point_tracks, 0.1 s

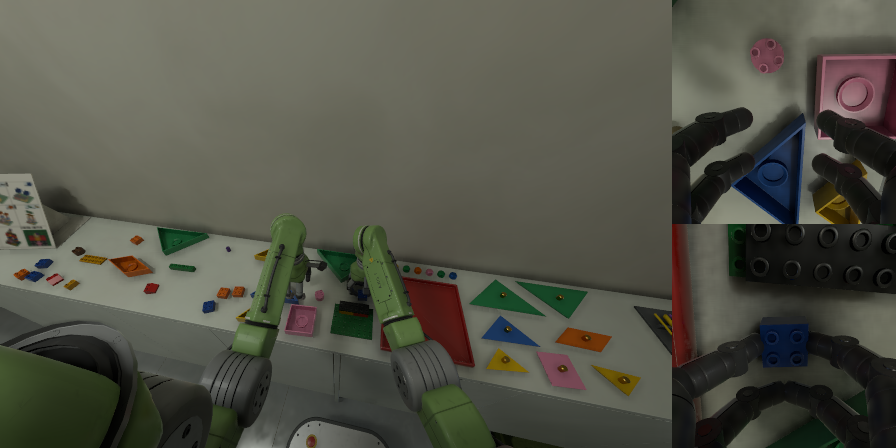R 92 224 785, 0 72 70, -100 -3 4, 25, tips 18 -19 146, 18 21 146, -18 5 141, -18 -5 141. L -114 197 721, 0 72 70, -15 69 -71, 44, tips 18 30 146, 18 -30 146, -18 -30 146, -18 30 146. Base. Camera 729, 0 -72 -70
0: (364.7, 267.7, 0.701)
1: (368.1, 288.1, 0.784)
2: (355.1, 287.5, 0.786)
3: (0.018, -0.019, 0.146)
4: (0.018, 0.021, 0.146)
5: (-0.018, 0.005, 0.141)
6: (-0.018, -0.005, 0.141)
10: (294.0, 262.8, 0.637)
11: (296.1, 294.5, 0.698)
12: (301.4, 276.6, 0.744)
13: (0.018, 0.030, 0.146)
14: (0.018, -0.030, 0.146)
15: (-0.018, -0.030, 0.146)
16: (-0.018, 0.030, 0.146)
base: (0.000, 0.000, 0.000)

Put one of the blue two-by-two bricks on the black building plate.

0: (365.1, 265.5, 0.693)
1: (366.3, 286.2, 0.777)
2: (357.5, 285.9, 0.778)
3: (0.018, 0.009, 0.132)
4: (0.018, -0.019, 0.125)
5: (-0.018, -0.016, 0.128)
6: (-0.018, 0.015, 0.129)
10: (294.0, 262.8, 0.637)
11: (296.1, 294.5, 0.698)
12: (301.4, 276.6, 0.743)
